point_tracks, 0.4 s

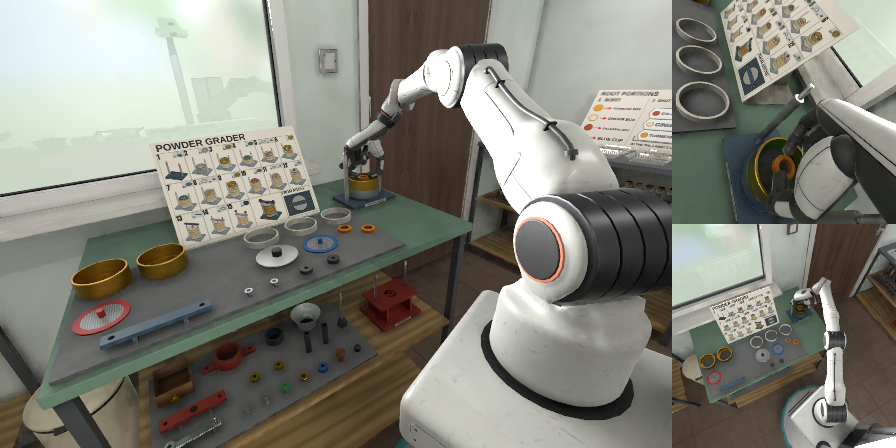R 93 -158 1052, 8 91 41, -98 -1 22, 16, tips 24 40 154, 25 91 156, 9 64 89, -15 60 80, -31 59 73. Base. Camera 392, -6 -90 -43
0: (360.2, 142.1, 1.003)
1: (367.1, 177.3, 1.048)
2: (356.6, 177.5, 1.056)
3: (0.024, 0.040, 0.154)
4: (0.025, 0.091, 0.156)
5: (0.009, 0.064, 0.089)
6: (-0.015, 0.060, 0.080)
7: (-0.031, 0.059, 0.073)
base: (0.000, 0.000, 0.000)

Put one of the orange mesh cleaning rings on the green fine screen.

0: (360.4, 142.2, 1.001)
1: (365.1, 177.5, 1.048)
2: (359.0, 177.6, 1.053)
3: (0.025, 0.046, 0.152)
4: (0.026, 0.085, 0.154)
5: (0.009, 0.063, 0.089)
6: (-0.015, 0.061, 0.080)
7: (-0.030, 0.059, 0.073)
